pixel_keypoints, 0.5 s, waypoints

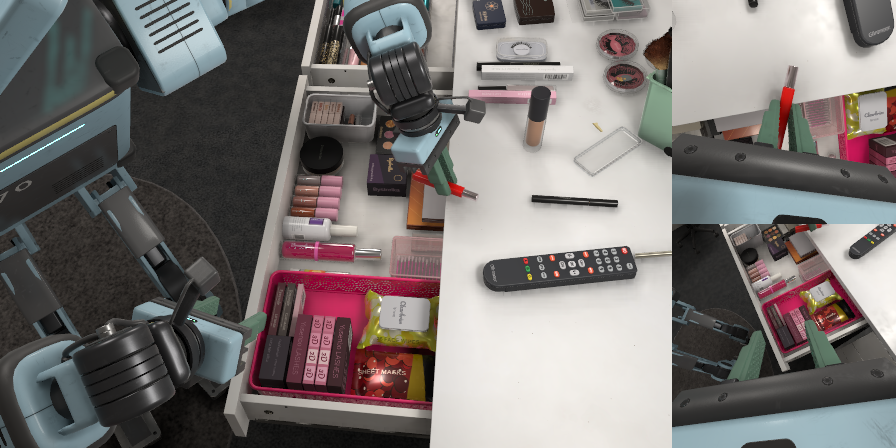R -115 102 874, 33 -14 93, 92 27 -29, 50. L 166 -63 1183, 38 67 64, -49 73 -47, 12. Camera 1748, -9 -58 -81

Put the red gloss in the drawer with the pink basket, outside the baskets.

R342680500 L529344554548440551557429544
